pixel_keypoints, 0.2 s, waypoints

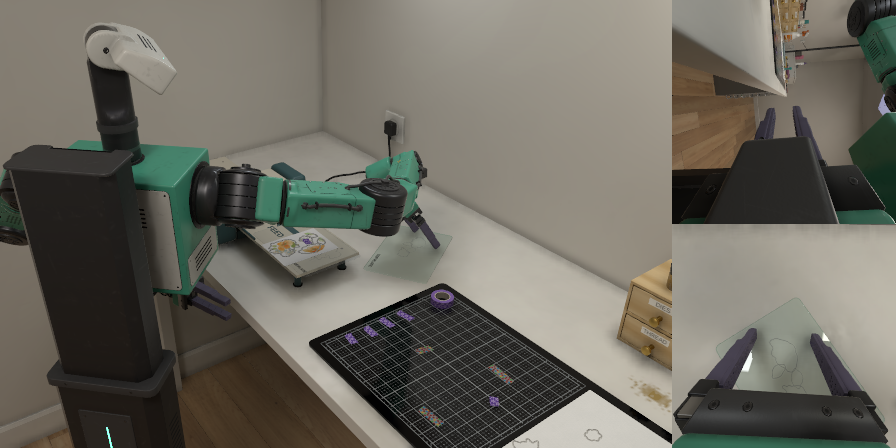R 218 28 1645, 49 60 63, 47 43 -77, 79. L -228 172 1366, 81 31 -50, 3 -87 -49, 25. Camera 841, 0 -87 -49

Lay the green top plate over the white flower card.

R564480488575515488594547480 L357615503390637495393664495
